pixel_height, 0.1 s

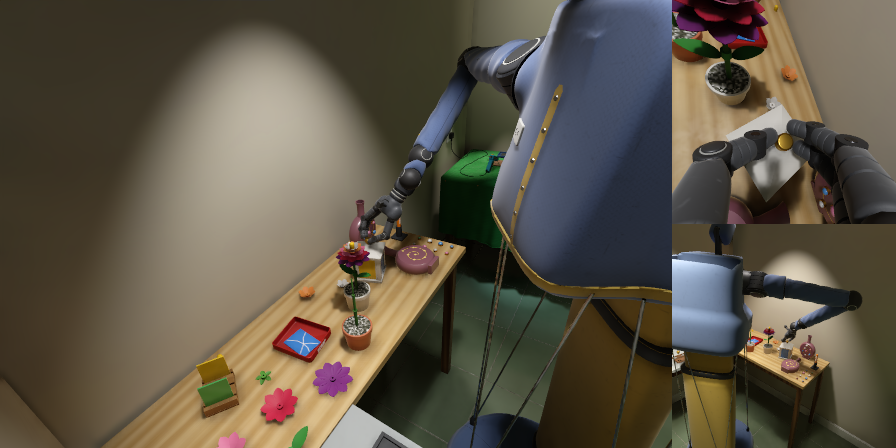R 42 702 1138, -63 77 -12, -53 -31 79, 15, tips 0 -20 176, 15 12 175, -15 23 178. Base. Camera 883, -6 48 87, 99 12 0

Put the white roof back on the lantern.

R369230203500500500505t500496500i500506501m500504500 B500500500
